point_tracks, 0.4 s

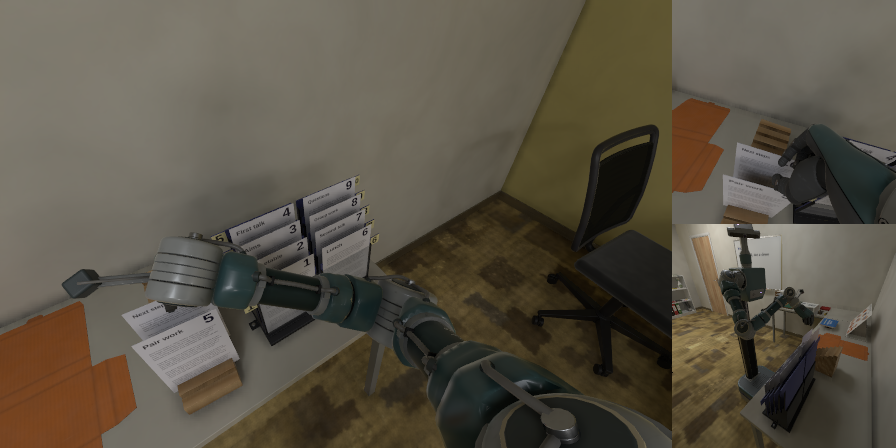R -284 128 540, -30 74 61, -37 -68 64, 4, tips 15 33 124, 16 60 126, 7 43 74, -10 41 66, -21 39 59. Base. Camera 771, 0 -73 -69
0: (168.4, 250.0, 0.467)
1: (169.9, 303.6, 0.532)
2: (169.4, 292.1, 0.547)
3: (0.015, 0.033, 0.124)
4: (0.016, 0.060, 0.126)
5: (0.007, 0.043, 0.074)
6: (-0.010, 0.041, 0.066)
7: (-0.021, 0.039, 0.059)
base: (0.000, 0.000, 0.000)

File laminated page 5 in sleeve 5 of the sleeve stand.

0: (157.2, 268.6, 0.468)
1: (159.9, 320.4, 0.532)
2: (159.7, 308.2, 0.548)
3: (0.016, 0.033, 0.124)
5: (0.007, 0.044, 0.074)
